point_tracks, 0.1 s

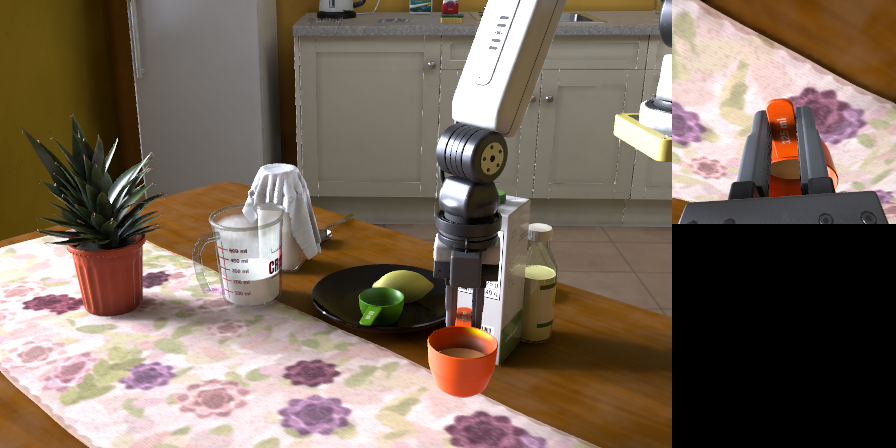R 143 104 897, 1 94 34, 98 5 -17, 16. Camera 1265, -1 -94 -34
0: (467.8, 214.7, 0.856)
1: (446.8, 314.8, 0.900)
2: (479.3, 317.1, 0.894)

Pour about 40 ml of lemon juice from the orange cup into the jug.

0: (467.4, 209.1, 0.854)
1: (453.5, 310.3, 0.896)
2: (471.6, 311.6, 0.892)
